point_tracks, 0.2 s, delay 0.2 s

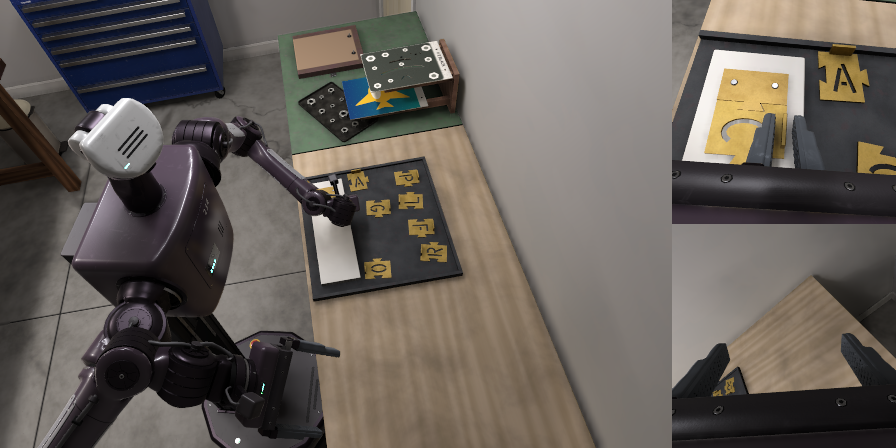R -22 256 756, 85 26 45, -23 97 -12, 110. L 9 -76 1574, -3 -21 98, 99 -17 0, 16. Base. Camera 2194, -10 -56 -82
0: (247.3, 381.5, 0.702)
1: (330.5, 348.2, 0.764)
2: (310.6, 433.9, 0.748)
10: (339.6, 205.5, 1.456)
11: (343.6, 198.1, 1.574)
12: (332.3, 200.0, 1.574)
base: (0.000, 0.000, 0.000)

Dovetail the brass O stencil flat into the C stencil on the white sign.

0: (247.4, 381.4, 0.702)
1: (330.6, 348.1, 0.765)
2: (310.8, 433.9, 0.748)
10: (339.7, 202.1, 1.426)
11: (350.4, 195.4, 1.539)
12: (338.8, 195.2, 1.544)
